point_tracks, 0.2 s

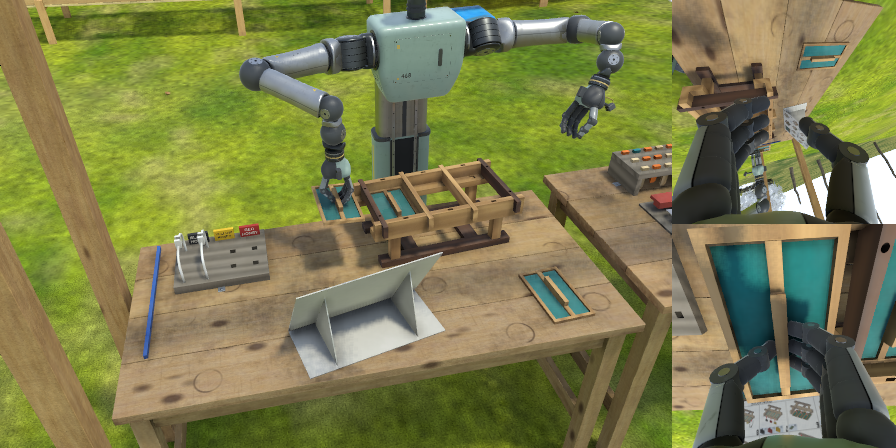R 5 -86 1850, 6 81 59, 97 -18 14, 8, tips 0 -15 144, 23 11 146, 0 10 147, -23 10 146. L 755 -290 1809, -38 91 18, 24 29 -93, 34, tips 0 27 145, 23 -25 146, 0 -25 147, -23 -25 147. Base. Camera 1251, -6 -81 -59
0: (334.4, 164.2, 1.779)
1: (332.5, 197.1, 1.848)
2: (340.8, 195.7, 1.852)
3: (0.000, -0.015, 0.144)
4: (0.023, 0.011, 0.146)
5: (0.000, 0.010, 0.147)
6: (-0.023, 0.010, 0.146)
10: (592.0, 95.0, 1.787)
11: (579.8, 132.2, 1.784)
12: (569.1, 129.8, 1.834)
13: (0.000, 0.027, 0.145)
14: (0.023, -0.025, 0.146)
15: (0.000, -0.025, 0.147)
16: (-0.023, -0.025, 0.147)
base: (0.000, 0.000, 0.000)

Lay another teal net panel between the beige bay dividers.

0: (352.7, 155.5, 1.778)
1: (351.5, 188.4, 1.848)
2: (357.5, 187.4, 1.851)
3: (0.000, 0.012, 0.128)
4: (0.023, -0.005, 0.139)
5: (0.000, -0.007, 0.139)
6: (-0.023, -0.006, 0.139)
10: (591.9, 95.0, 1.787)
11: (579.8, 132.2, 1.784)
12: (569.0, 129.8, 1.834)
